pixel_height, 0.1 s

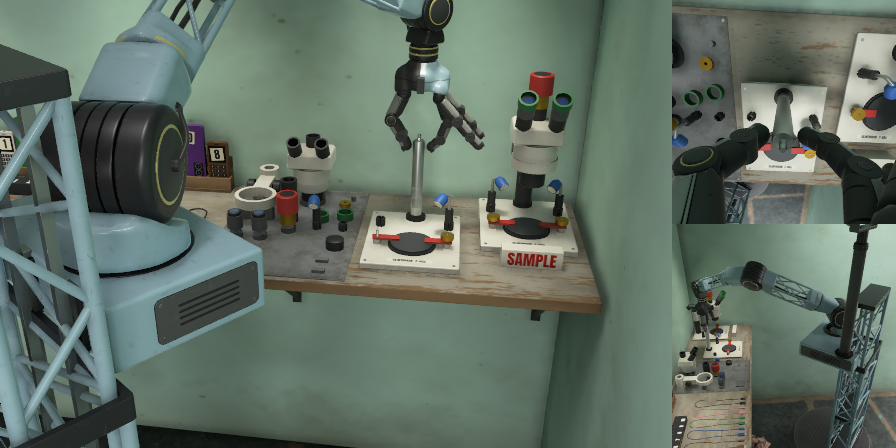R 175 524 1523, 0 100 0, 99 0 -16, 31, tips 0 -28 176, 30 124 157, 0 26 178, -30 123 159. Base. Camera 717, 0 43 90, 100 1 0

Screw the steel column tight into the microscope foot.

R419141192501501500495t500504500i500500500m500497500r500502498 B500500500
